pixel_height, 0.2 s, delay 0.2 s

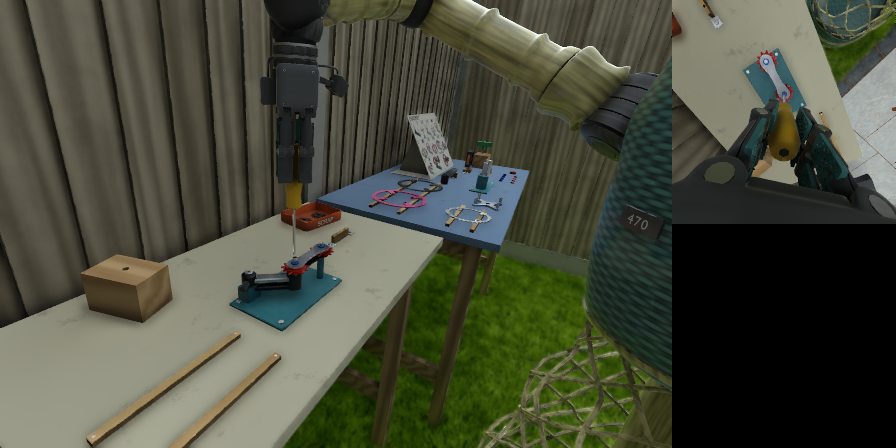R -59 125 528, 0 100 0, 23 0 -97, 25. Camera 369, 2 38 93, 100 -6 0

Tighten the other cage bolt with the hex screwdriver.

R294169243500500500475
